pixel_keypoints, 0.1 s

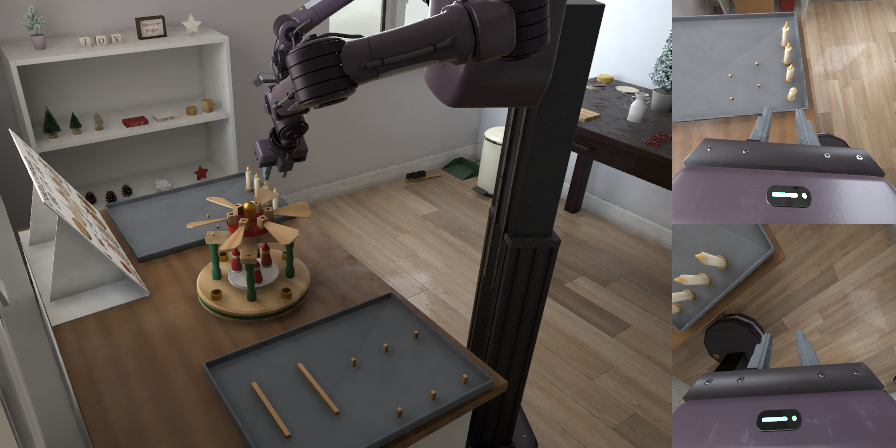R -135 -272 1679, -2 87 50, -6 -50 86, 34. L -147 -122 1385, -24 45 86, 92 -18 35, 32. Base. Camera 747, 2 -87 -50

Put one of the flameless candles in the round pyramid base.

R459299521460363521460353520 L448396530448424532428429531 B500500500
